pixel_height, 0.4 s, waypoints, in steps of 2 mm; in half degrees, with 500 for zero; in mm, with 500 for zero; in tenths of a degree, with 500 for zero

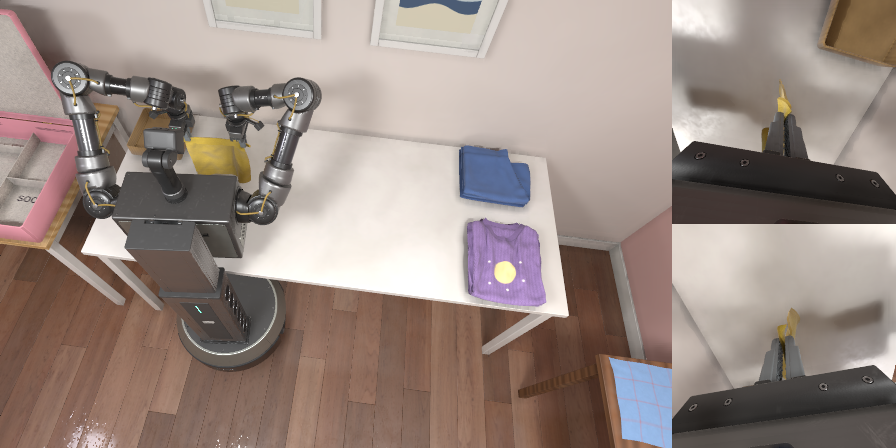R -301 1271 1044, 1 100 2, -11 2 -99, 6. L -512 1272 1067, 0 100 2, 11 -2 99, 4. Base. Camera 2344, 3 88 48, 100 -4 0

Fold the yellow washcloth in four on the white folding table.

R242146531499500500501 L186140530499500500496 B500500500
